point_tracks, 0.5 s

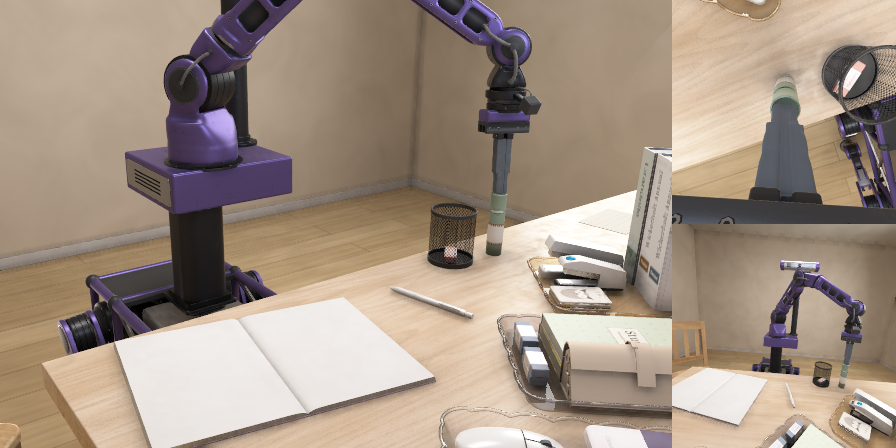R 297 -68 1193, 0 97 26, -98 5 -19, 0. Camera 1193, 2 -95 -32
0: (503.0, 118.7, 1.162)
1: (503.9, 185.1, 1.194)
2: (493.6, 185.6, 1.191)

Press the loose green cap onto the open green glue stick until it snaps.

0: (507.1, 136.4, 1.155)
1: (500.9, 200.8, 1.200)
2: (490.7, 200.8, 1.196)
